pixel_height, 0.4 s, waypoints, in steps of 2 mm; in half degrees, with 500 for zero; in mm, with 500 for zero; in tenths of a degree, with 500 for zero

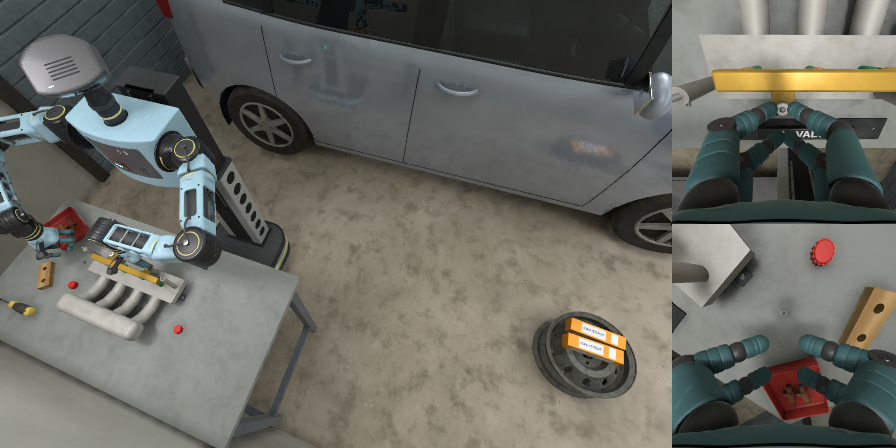R -1053 1043 485, 0 100 0, -87 0 -50, 25, tips 19 -21 109, 19 21 110, -19 21 109, -19 -21 109. L -703 1007 414, 0 100 0, -93 0 35, 9, tips 19 11 131, 19 -14 131, -19 -6 130, -19 6 130. Base. Camera 1950, -6 88 47, 100 6 0

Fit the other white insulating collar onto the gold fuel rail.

Rt500500500i500500500m500500500r500500500 L148261470500500500508t500505500i500495500m500495500r500505500
